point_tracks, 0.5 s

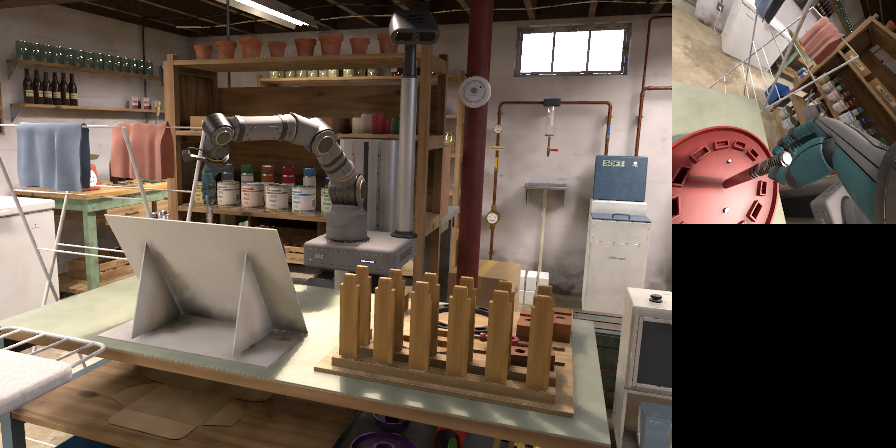R -339 -63 1531, -2 99 16, -32 -16 93, 12, tips 10 26 104, 20 51 105, 5 51 106. Base. Camera 461, 1 -99 -17
0: (207.4, 154.3, 1.512)
1: (208.8, 200.2, 1.516)
2: (207.4, 198.7, 1.546)
3: (0.010, 0.026, 0.104)
4: (0.020, 0.051, 0.105)
5: (0.005, 0.051, 0.106)
base: (0.000, 0.000, 0.000)

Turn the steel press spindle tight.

0: (207.7, 154.5, 1.510)
1: (208.8, 200.7, 1.512)
2: (208.6, 198.7, 1.550)
3: (0.012, 0.023, 0.104)
4: (0.020, 0.055, 0.105)
5: (0.005, 0.055, 0.105)
